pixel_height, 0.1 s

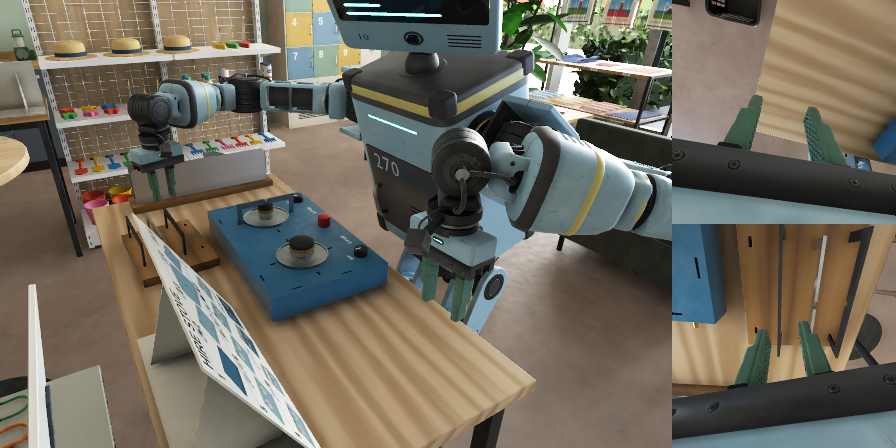R -426 462 1058, 0 100 0, -67 0 -74, 30. L 153 398 531, 1 100 -1, -57 1 82, 46. Base. Camera 614, 0 46 89, 100 0 0

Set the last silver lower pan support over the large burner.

R150198137500523500500 L442300216500500500500
